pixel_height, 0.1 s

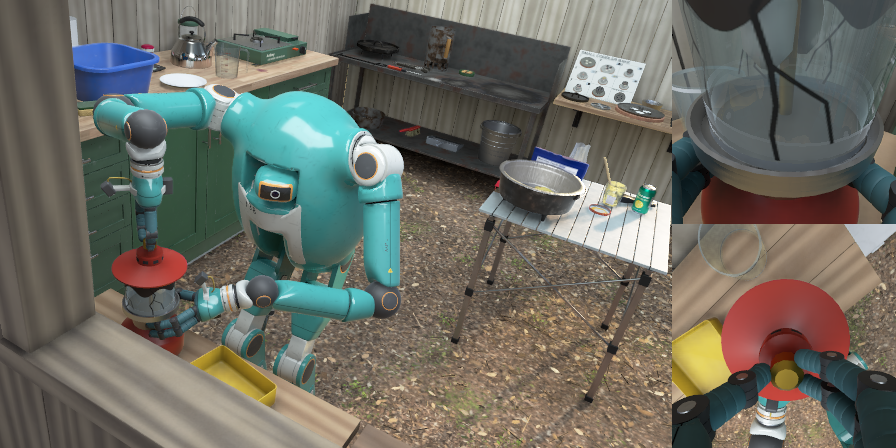R -297 630 1000, 0 100 1, -38 -1 92, 18, tips 0 -18 146, 12 16 146, -12 18 147. L -287 825 1004, -95 26 -18, -18 0 98, 75, tips 0 45 145, 12 -45 147, -12 -49 146. Base. Camera 912, 6 48 88, 99 -13 0

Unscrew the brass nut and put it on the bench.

R148234291500500500485t500511496i500495499m500491498 L156314086501500500502t500502500i500497500m500498500 B500500500
